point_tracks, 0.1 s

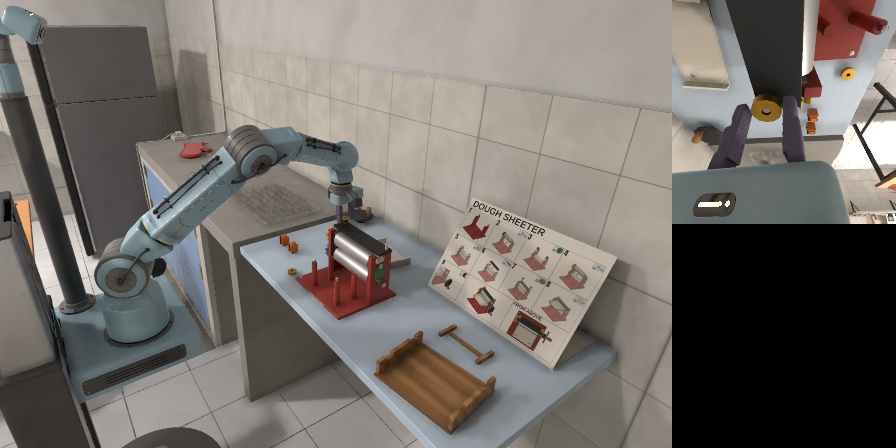R 15 -17 1326, 0 91 42, -74 29 -61, 36. Base. Camera 752, 1 -90 -44
0: (340.1, 180.8, 1.275)
1: (346.5, 215.1, 1.343)
2: (333.3, 220.1, 1.308)
base: (0.000, 0.000, 0.000)

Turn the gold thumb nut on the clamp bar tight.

0: (342.4, 181.4, 1.271)
1: (345.3, 214.8, 1.345)
2: (338.5, 221.7, 1.298)
